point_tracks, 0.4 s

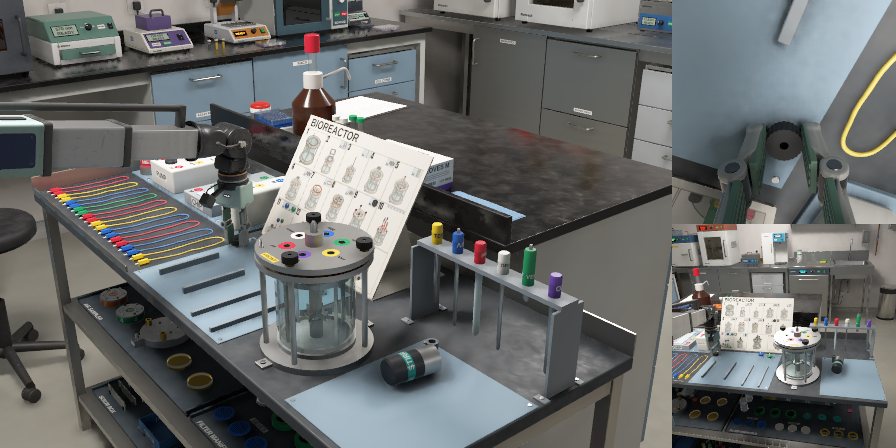R -224 31 1774, 1 93 38, -88 -17 43, 26. Base. Camera 1501, -2 -93 -38
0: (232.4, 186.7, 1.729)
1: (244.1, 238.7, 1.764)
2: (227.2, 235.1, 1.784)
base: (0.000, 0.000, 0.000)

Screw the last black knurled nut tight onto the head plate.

0: (231.8, 177.1, 1.717)
1: (238.8, 228.6, 1.758)
2: (231.3, 227.1, 1.766)
